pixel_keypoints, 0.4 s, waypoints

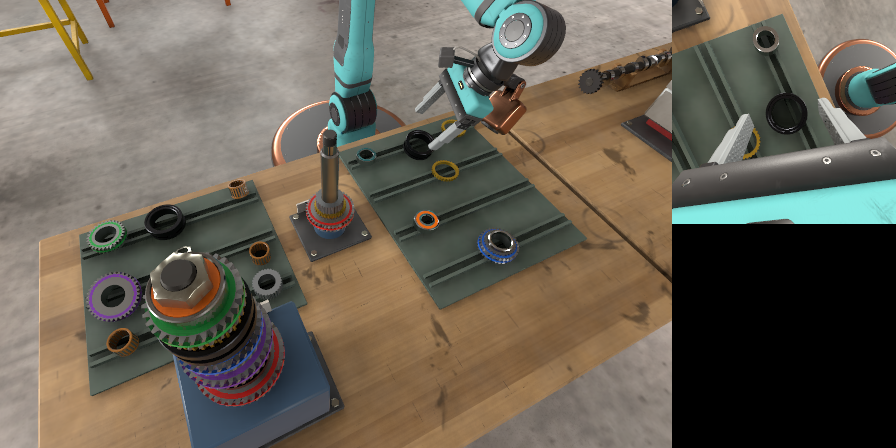R 189 -200 730, -50 43 75, -21 -90 38, 82. Camera 559, 1 -58 -82

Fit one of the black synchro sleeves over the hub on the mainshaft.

R627322574591406566578349563
